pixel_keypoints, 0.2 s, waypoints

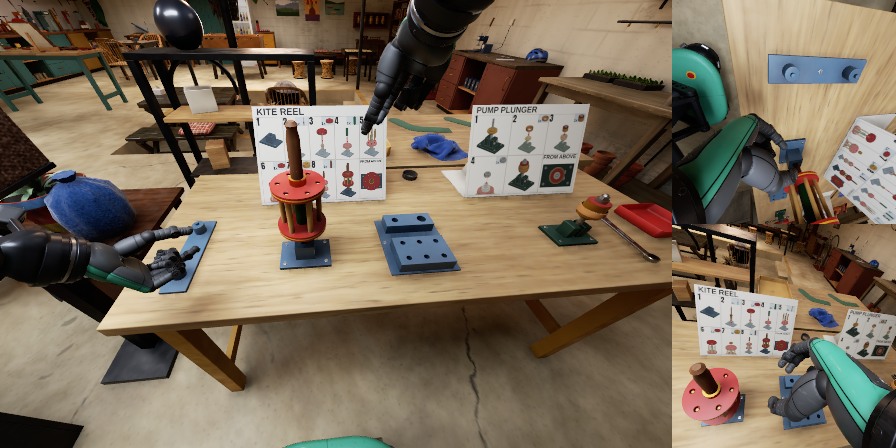R 57 -163 347, -36 61 71, 34 -63 70, 45, tips 15 17 124, 24 77 125, 6 76 126, -10 40 66, -21 39 59. L -278 34 420, 66 -39 64, 11 -79 -60, 18, tips 15 -24 125, 15 -70 126, 6 -43 74, -10 -40 66, -22 -39 59. Base. Head -5 32. Camera 1248, 2 -73 -68

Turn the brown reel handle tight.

R632219513563361494566340506t500500500i500500500m500500500r500500500l500500499 L268577500350516505355535497t500499500i500500500m499500500r500500499l500500500 B500500500 E501499
